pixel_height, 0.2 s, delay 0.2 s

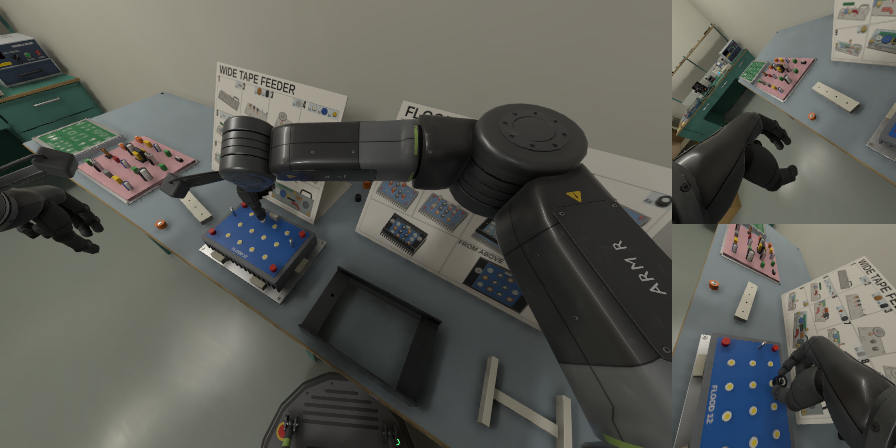R -175 360 338, 0 100 0, -47 0 88, 8, tips 15 29 124, 16 60 126, 6 45 63, -10 43 56, -22 41 51. L -427 309 228, -2 100 1, 59 2 -81, 32, tips 15 -23 124, 23 -70 126, 6 -70 125, -10 -40 66, -22 -40 59. Base. Head 4 42. Camera 451, -1 77 64, 100 1 0

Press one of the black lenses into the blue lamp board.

R258212081500499500492t501512497i501489496m500500500r500499500l501499501 L089236142500500500499t500499501i500500500m500500500r500500500l500500500 B500500500
